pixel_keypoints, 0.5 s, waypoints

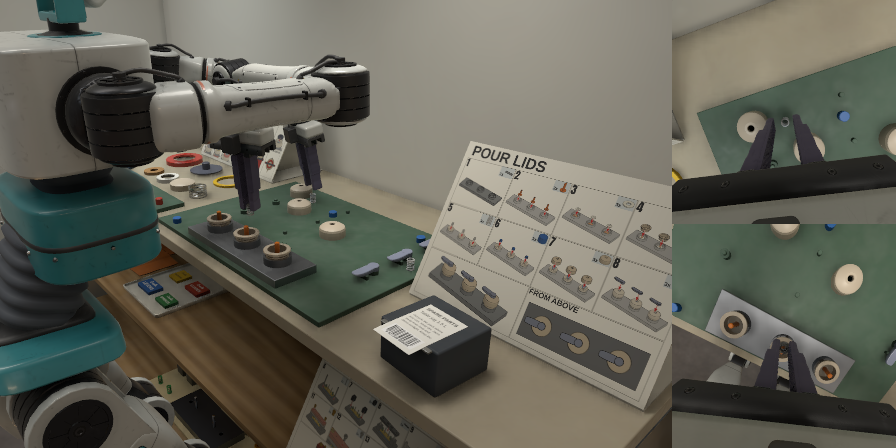R -178 -43 1174, 5 89 46, 87 18 -45, 14. L -59 -106 1454, 16 87 46, 51 33 -79, 30. Base. Camera 528, -1 -92 -39

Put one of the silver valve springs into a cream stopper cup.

R403400492404480492415484494 L468385506 B500500500
